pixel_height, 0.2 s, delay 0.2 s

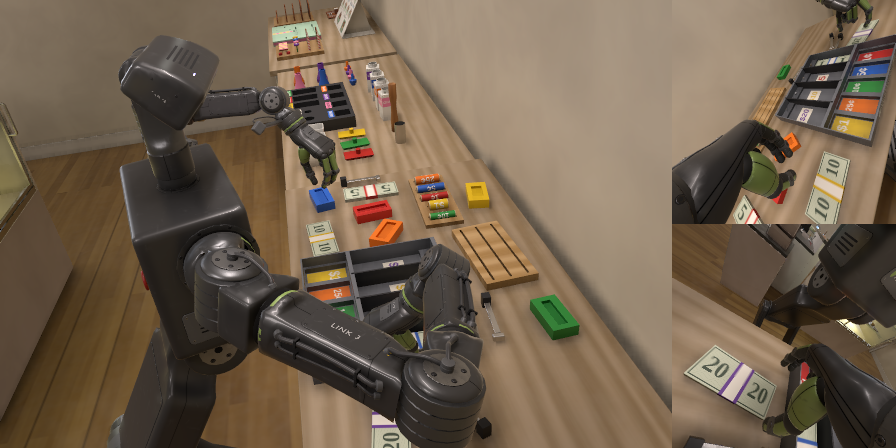R -4 763 728, 0 100 0, -100 0 7, 78, tips 15 0 124, 24 93 126, 6 93 125, -10 40 66, -21 39 59. L -123 665 1262, 0 100 -1, -87 0 49, 16, tips 15 -31 124, 24 -63 125, 6 -63 125, -10 -41 66, -21 -39 60. Base. Camera 847, -7 53 84, 99 12 0

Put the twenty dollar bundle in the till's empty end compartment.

R388379050499500499499t500500500i500500500m500500500r500500500l500500500 L319180182t500500500m500500500r500500500l500500500
